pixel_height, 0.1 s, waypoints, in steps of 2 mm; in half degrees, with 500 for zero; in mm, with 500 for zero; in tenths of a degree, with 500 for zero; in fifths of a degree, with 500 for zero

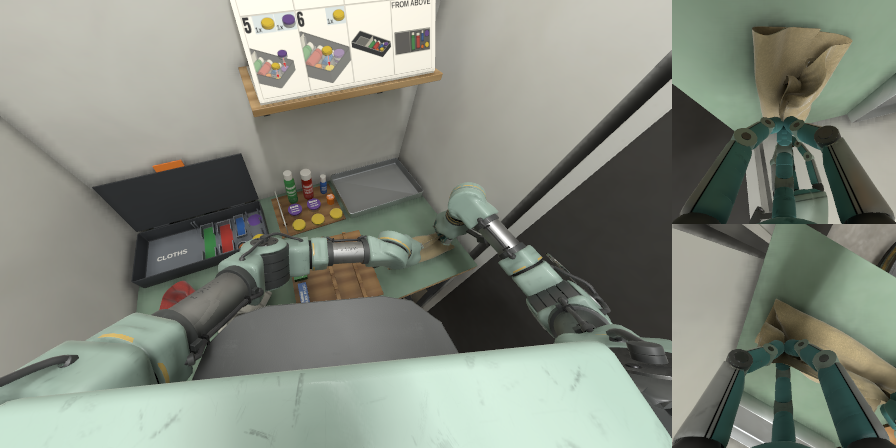R 362 670 418, 17 97 18, -93 22 -28, 1, tips 0 -9 148, 8 4 149, -7 3 149. L 240 664 354, 48 78 40, -71 7 70, 0, tips 0 8 148, 6 -5 149, -3 -1 147. Base. Head -5 55. Camera 1531, 0 82 57, 100 0 0

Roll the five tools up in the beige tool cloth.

R442239424500498499532t500525484i468482474m532483473 L410255425500501500535t500474483i467521472m527515477 B500500500 E496499
